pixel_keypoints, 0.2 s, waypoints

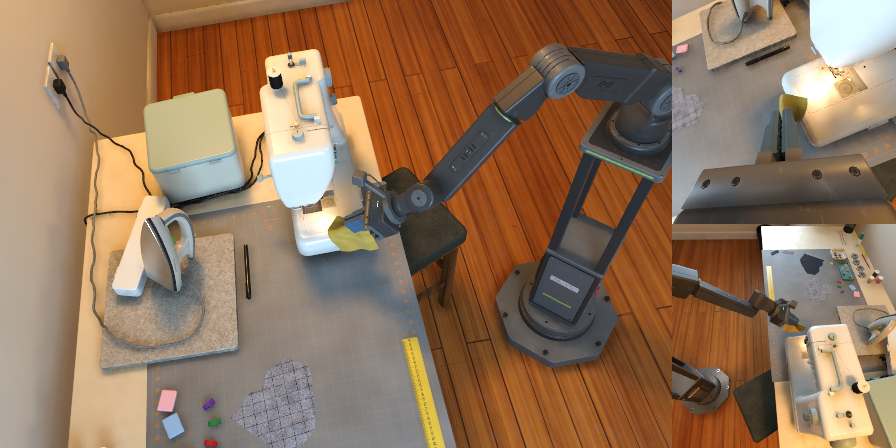R 38 -1 1339, -75 30 59, 10 -83 55, 2. Camera 2003, -8 -56 -82

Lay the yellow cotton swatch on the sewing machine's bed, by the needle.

R561467503516498504516489501
